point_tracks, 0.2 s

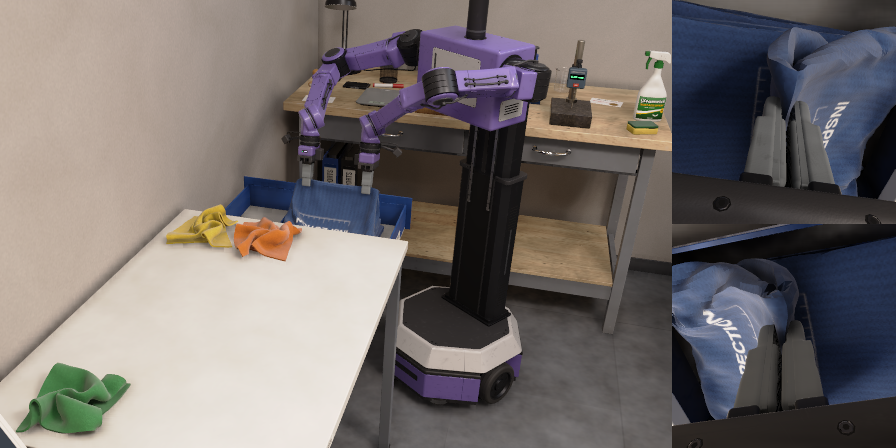R -95 -139 2378, -8 97 24, 26 -22 94, 7. L 98 -111 2330, -8 97 24, -26 22 -94, 7. Base. Camera 1159, 2 -89 -46
0: (308.6, 144.7, 2.349)
1: (304.9, 181.6, 2.365)
2: (307.3, 180.3, 2.390)
10: (368.8, 152.0, 2.301)
11: (364.5, 189.5, 2.317)
12: (366.4, 188.0, 2.343)
base: (0.000, 0.000, 0.000)

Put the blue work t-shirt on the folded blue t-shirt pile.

0: (311.5, 149.6, 2.386)
1: (308.1, 185.8, 2.405)
2: (310.5, 184.2, 2.430)
10: (370.9, 156.9, 2.338)
11: (366.7, 193.7, 2.358)
12: (368.5, 192.0, 2.383)
